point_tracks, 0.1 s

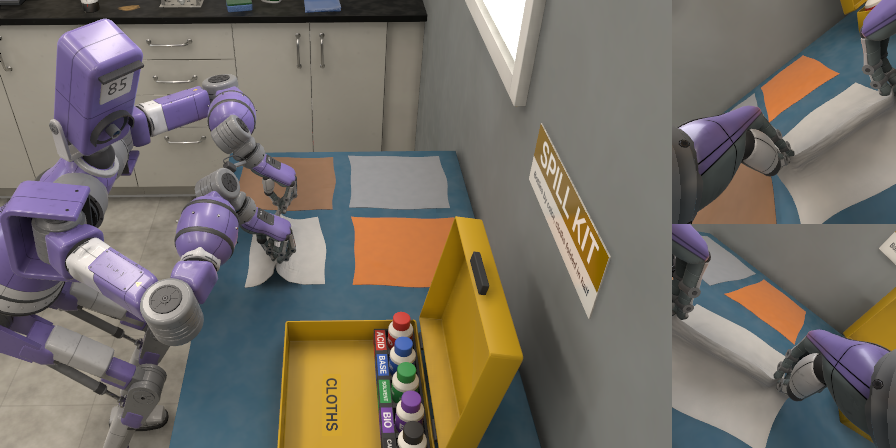R -133 71 1478, 1 78 62, 100 -1 0, 0, tips 15 44 123, 24 55 125, 6 55 124, -10 43 56. L -134 -42 1620, 0 78 62, -100 1 0, 0, tips 14 -47 121, 23 -53 126, 3 -47 123, -12 -47 122. Base. Camera 1838, 0 -78 -62
0: (271.2, 211.9, 1.404)
1: (270.5, 254.8, 1.478)
2: (279.5, 254.7, 1.478)
3: (0.015, 0.044, 0.123)
4: (0.024, 0.055, 0.125)
5: (0.006, 0.055, 0.124)
6: (-0.010, 0.043, 0.056)
10: (277.5, 164.5, 1.545)
11: (276.1, 205.6, 1.620)
12: (284.3, 205.6, 1.620)
13: (0.014, -0.047, 0.121)
14: (0.023, -0.053, 0.126)
15: (0.003, -0.047, 0.123)
16: (-0.012, -0.047, 0.122)
base: (0.000, 0.000, 0.000)

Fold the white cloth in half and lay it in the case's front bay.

0: (271.2, 206.1, 1.393)
1: (269.9, 249.6, 1.468)
2: (279.1, 249.6, 1.468)
3: (0.017, 0.060, 0.116)
4: (0.022, 0.046, 0.121)
5: (0.006, 0.047, 0.120)
10: (277.1, 158.8, 1.537)
11: (275.7, 200.4, 1.612)
12: (284.0, 200.4, 1.612)
13: (0.020, -0.072, 0.107)
14: (0.018, -0.027, 0.114)
15: (0.005, -0.041, 0.120)
16: (-0.012, -0.048, 0.122)
